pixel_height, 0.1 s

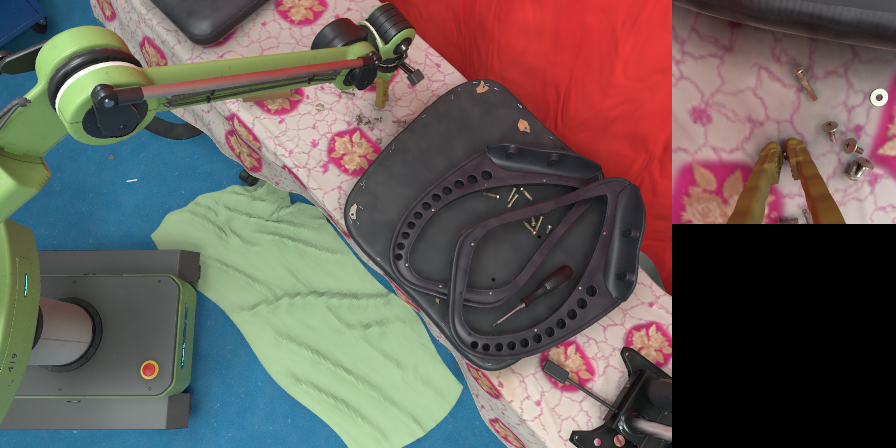R 77 1086 613, 0 100 0, -41 0 -91, 3. Camera 1103, -3 96 27, 100 3 0

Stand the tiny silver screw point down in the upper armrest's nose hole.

R381097018500500500501
